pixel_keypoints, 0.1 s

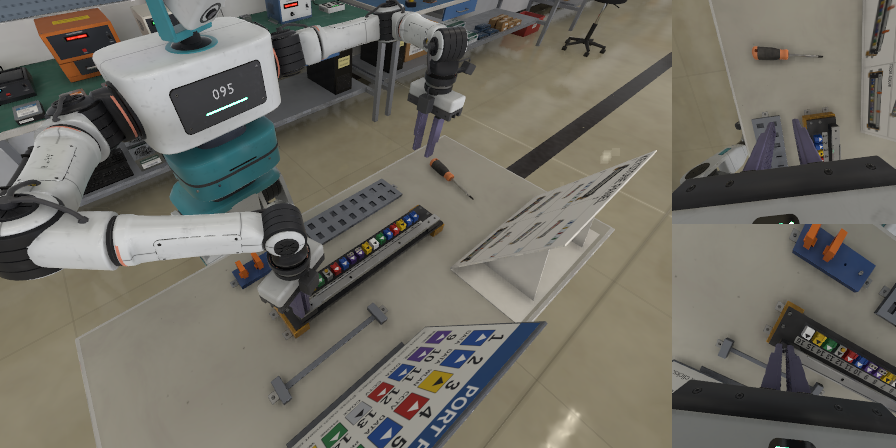R -73 177 632, 2 65 76, 53 -65 55, 8. L 239 -208 824, 2 65 76, 61 59 -52, 32. Base. Camera 679, -1 -65 -76

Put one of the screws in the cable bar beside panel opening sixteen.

R458582508462630510468619503 L595325500 B500500500
